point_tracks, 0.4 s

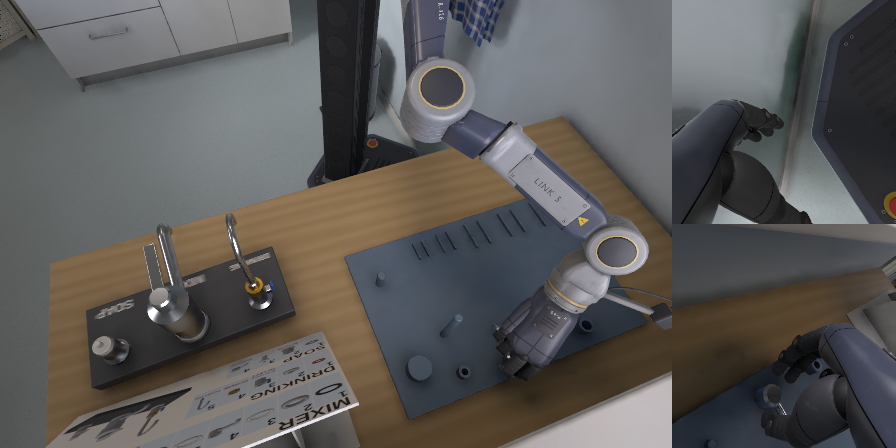R 303 213 634, 1 50 86, -64 66 -38, 36, tips 15 21 124, 24 72 125, 7 72 125, -10 41 66, -21 40 59. L 323 -424 1481, -43 26 86, -79 -57 -23, 96, tips 15 12 123, 21 -106 124, 4 -106 125, -13 -107 122, -28 -104 102. Base. Camera 1505, 0 -50 -86
0: (553.5, 333.7, 0.531)
1: (526.0, 338.8, 0.645)
2: (510.4, 365.8, 0.624)
3: (0.015, 0.021, 0.124)
4: (0.024, 0.072, 0.125)
5: (0.007, 0.072, 0.125)
6: (-0.010, 0.041, 0.066)
7: (-0.021, 0.040, 0.059)
10: (439.5, 96.4, 1.377)
11: (407.5, 103.6, 1.468)
12: (429.7, 122.7, 1.494)
13: (0.015, 0.012, 0.123)
14: (0.021, -0.106, 0.124)
15: (0.004, -0.106, 0.125)
16: (-0.013, -0.107, 0.122)
17: (-0.028, -0.104, 0.102)
base: (0.000, 0.000, 0.000)

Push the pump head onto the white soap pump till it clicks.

0: (547.5, 337.0, 0.546)
1: (521.0, 341.3, 0.661)
2: (505.6, 367.7, 0.639)
6: (-0.010, 0.040, 0.065)
7: (-0.022, 0.040, 0.059)
10: (439.6, 96.4, 1.377)
11: (407.5, 103.6, 1.468)
12: (429.7, 122.7, 1.494)
base: (0.000, 0.000, 0.001)
